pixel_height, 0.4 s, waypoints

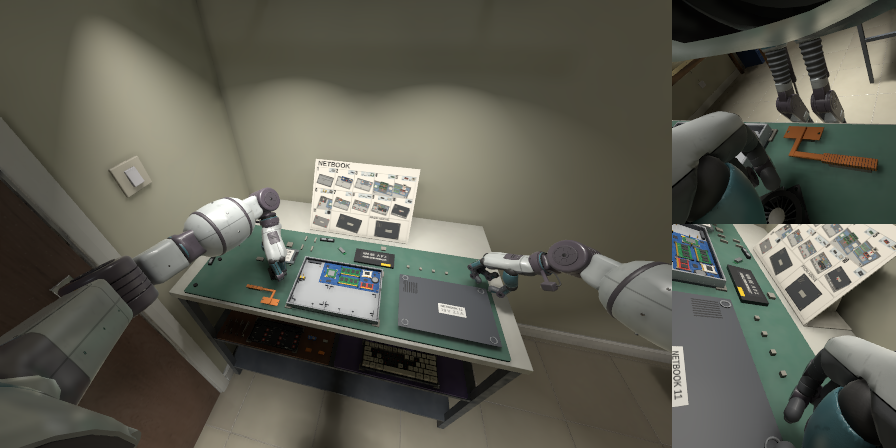R 481 671 466, -7 100 -3, -58 -1 81, 10, tips 24 37 133, 26 80 135, 9 54 93. L -214 696 546, -6 100 -5, -51 1 86, 28, tips 24 -25 135, 24 -92 137, 9 -55 80. Base. Head 13 41. Camera 722, 0 65 76, 100 0 0

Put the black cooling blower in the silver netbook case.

R483285051500500500501t500500500i500500500m500500499 L275271026500479500484t500494498i501507498m500500499 B500500500 E500500
